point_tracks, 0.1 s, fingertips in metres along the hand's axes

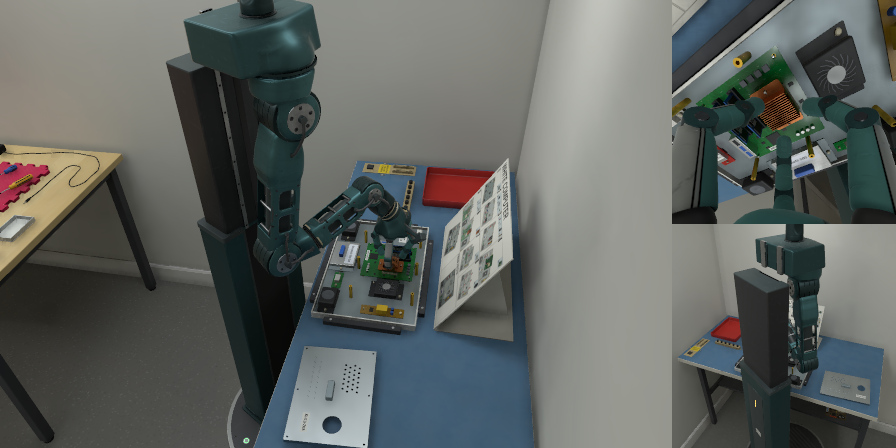R 151 89 1447, 3 78 63, -97 18 -19, 47, tips 0 -32 152, 26 15 152, -29 17 152. Base. Camera 1043, -5 -79 -62
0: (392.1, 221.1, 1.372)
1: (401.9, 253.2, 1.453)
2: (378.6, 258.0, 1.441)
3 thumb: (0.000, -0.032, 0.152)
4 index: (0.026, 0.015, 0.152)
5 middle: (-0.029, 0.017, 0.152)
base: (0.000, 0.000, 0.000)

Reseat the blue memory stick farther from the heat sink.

0: (393.5, 214.2, 1.376)
1: (400.4, 248.3, 1.452)
2: (383.6, 249.5, 1.450)
3 thumb: (0.000, -0.020, 0.152)
4 index: (0.016, 0.009, 0.152)
5 middle: (-0.018, 0.010, 0.152)
